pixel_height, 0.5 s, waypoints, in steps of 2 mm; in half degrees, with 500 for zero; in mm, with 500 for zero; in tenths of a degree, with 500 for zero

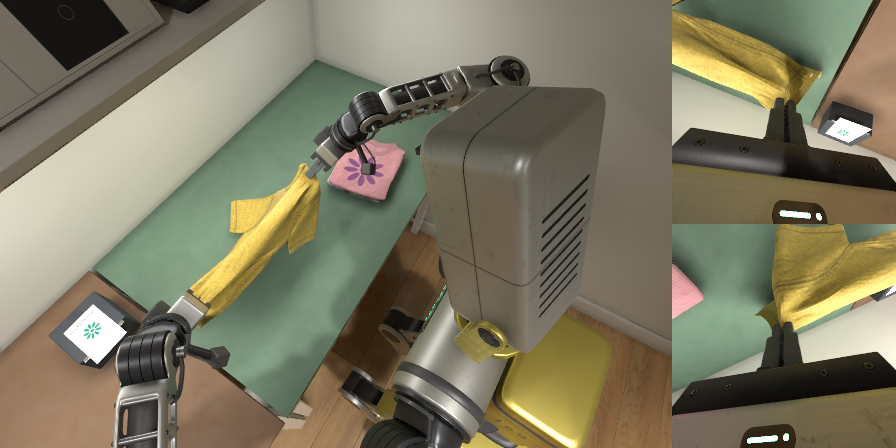R -69 625 514, -58 81 -2, -41 -32 -85, 3. L -289 624 188, -21 81 55, -66 30 -69, 3. Base. Camera 1595, -2 86 51, 100 2 0

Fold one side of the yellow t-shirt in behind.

R322184471500500500499 L204321471500500500499 B500500500
